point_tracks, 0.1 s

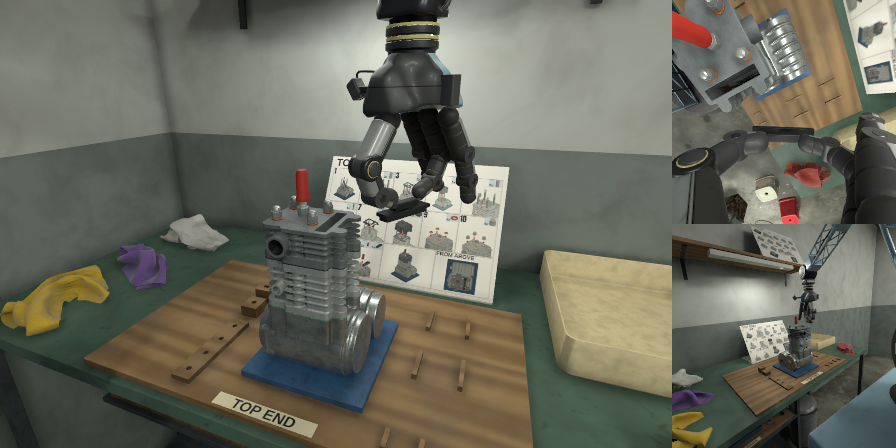R 91 -32 495, 2 94 35, 78 -24 57, 35, tips 0 -31 158, 30 105 172, 0 27 160, -30 97 175. Base. Camera 442, -1 -94 -35
0: (408.3, 102.7, 0.452)
1: (389.4, 203.1, 0.479)
2: (418.1, 194.6, 0.511)
3: (0.000, -0.031, 0.158)
4: (0.030, 0.105, 0.172)
5: (0.000, 0.027, 0.160)
6: (-0.030, 0.097, 0.175)
base: (0.000, 0.000, 0.000)

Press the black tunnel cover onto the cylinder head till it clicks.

0: (355.0, 87.4, 0.450)
1: (346.7, 188.9, 0.477)
2: (362.1, 181.9, 0.508)
3: (0.000, -0.022, 0.154)
4: (0.030, 0.109, 0.169)
5: (0.000, 0.011, 0.153)
6: (-0.030, 0.096, 0.176)
